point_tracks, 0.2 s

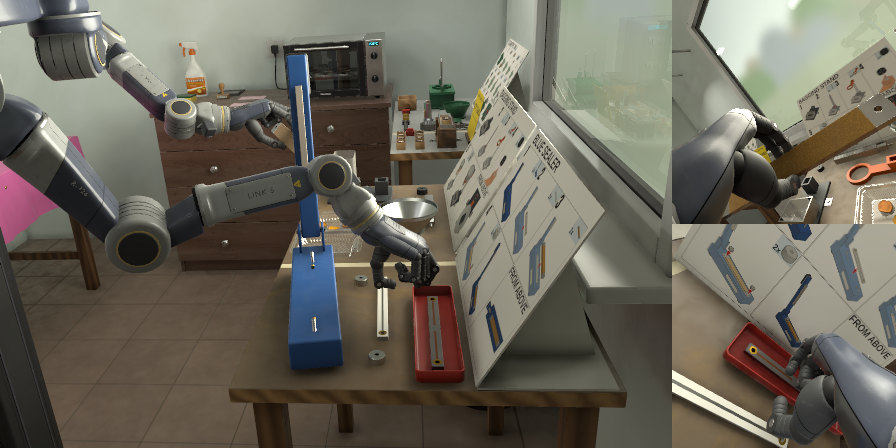R 115 111 1042, 7 95 31, 99 -4 -10, 16, tips 17 25 106, 17 68 108, 6 44 74, -10 41 66, -21 39 59. L -110 -197 1409, 72 54 44, -63 77 7, 27, tips 15 -26 124, 23 -67 125, 6 -68 125, -10 -43 56, -22 -42 51. Base. Camera 554, -7 -93 -37
0: (401.7, 221.5, 1.005)
1: (393.4, 290.0, 1.044)
2: (414.9, 289.4, 1.040)
3: (0.017, 0.025, 0.106)
4: (0.017, 0.068, 0.108)
5: (0.006, 0.044, 0.074)
6: (-0.010, 0.041, 0.066)
7: (-0.021, 0.039, 0.059)
10: (244.9, 102.7, 1.356)
11: (279.8, 144.1, 1.411)
12: (292.8, 127.8, 1.407)
13: (0.015, -0.026, 0.124)
14: (0.023, -0.067, 0.125)
15: (0.006, -0.068, 0.125)
16: (-0.010, -0.043, 0.056)
17: (-0.022, -0.042, 0.051)
base: (0.000, 0.000, 0.000)

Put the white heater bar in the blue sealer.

0: (384.4, 216.5, 1.034)
1: (376.3, 282.0, 1.078)
2: (397.2, 281.5, 1.075)
3: (0.017, 0.025, 0.107)
4: (0.017, 0.069, 0.108)
10: (244.8, 102.6, 1.355)
11: (281.8, 141.4, 1.410)
12: (290.8, 130.2, 1.407)
13: (0.017, -0.044, 0.119)
14: (0.023, -0.058, 0.122)
15: (0.006, -0.061, 0.123)
16: (-0.011, -0.043, 0.055)
17: (-0.021, -0.041, 0.051)
